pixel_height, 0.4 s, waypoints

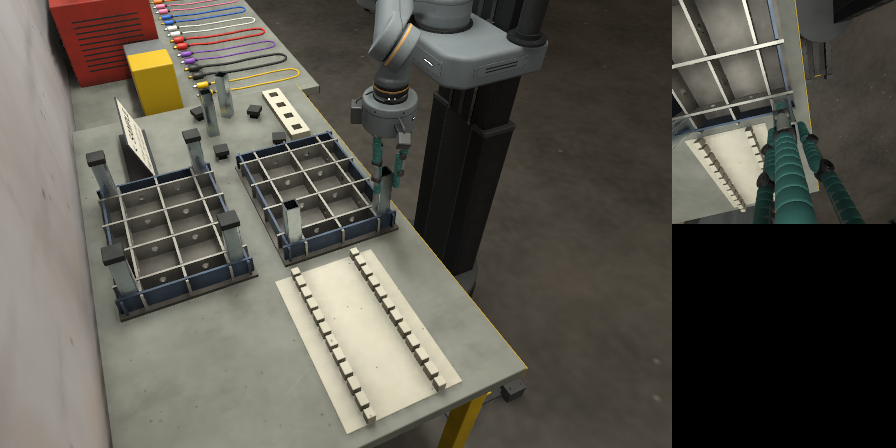R 100 651 803, 1 100 1, 57 -1 82, 35. Base. Camera 783, 0 70 72, 100 0 0

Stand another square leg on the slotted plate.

R382185117500500500465 B500501500
